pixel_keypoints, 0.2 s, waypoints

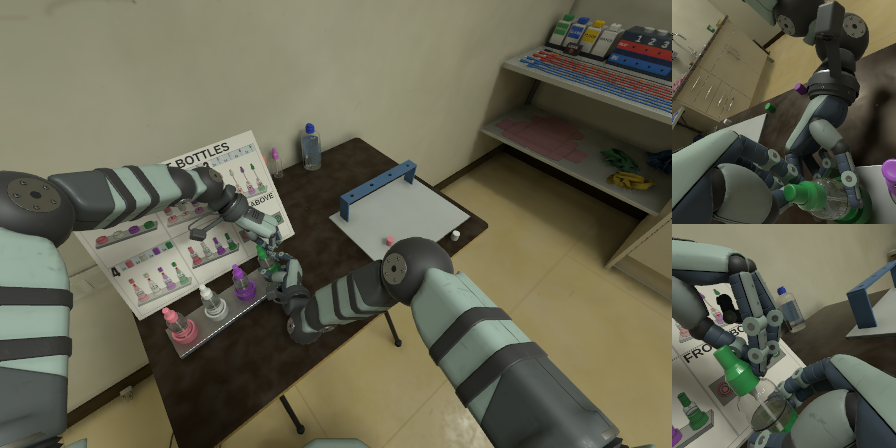R -165 97 728, -84 -18 50, 48 -66 57, 25, tips 14 17 105, 19 54 106, 4 56 105, -8 37 47. L -161 58 693, -1 67 74, -100 -8 6, 0, tips 9 -42 101, 20 -44 105, 2 -45 105, -8 -36 47. Base. Head 0 48. Camera 660, 0 -67 -75

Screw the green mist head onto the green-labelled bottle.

R472576501429563507437549495t509532489i499491498m500489495r500500500 L420484500424535500436537500t505488494i497511495m503511494r500500500 B500500500
